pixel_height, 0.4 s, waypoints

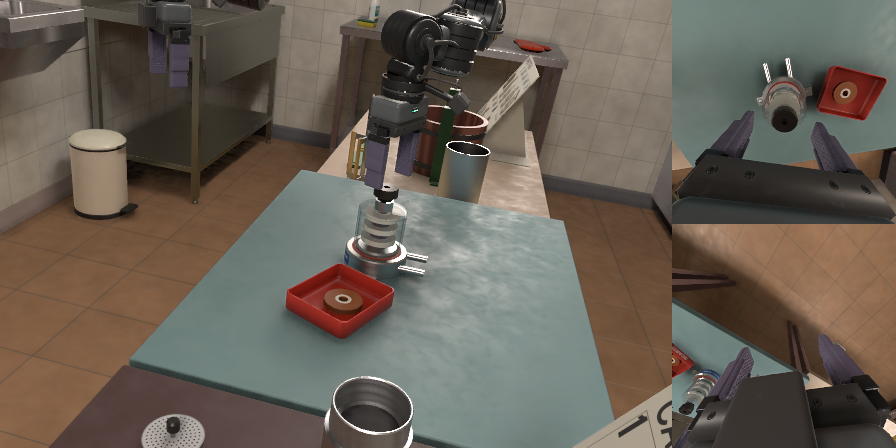R -270 252 1080, 0 100 0, -55 0 83, 94. L 124 327 900, 0 100 0, -59 0 -81, 80. Camera 492, 5 43 90, 99 -12 0

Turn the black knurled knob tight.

R167072240500500500500 L393147206500490500500
